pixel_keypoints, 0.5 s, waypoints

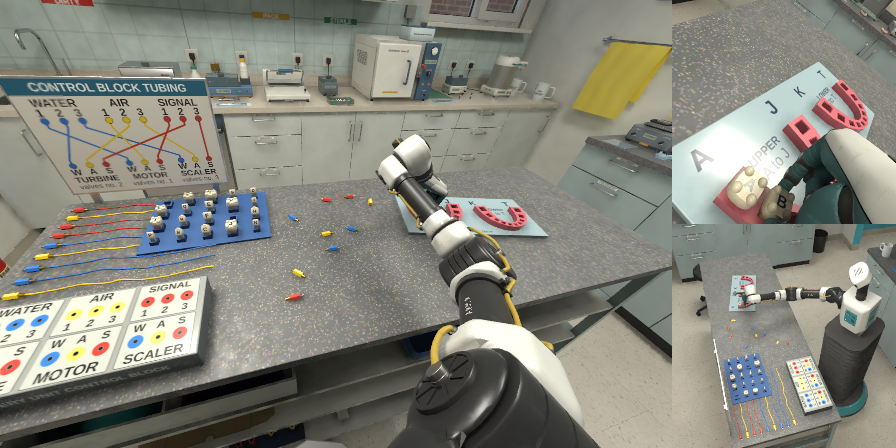R 267 -59 810, -8 72 69, 95 -15 27, 12, tips 14 28 124, 15 66 125, 7 45 63, -10 43 55, -22 42 51. Base. Head -46 35. Camera 1385, 6 -77 -63

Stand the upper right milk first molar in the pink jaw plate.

R596426509580475510585474506t501516495i503486495m500500500r500500500l500500500 B500500500
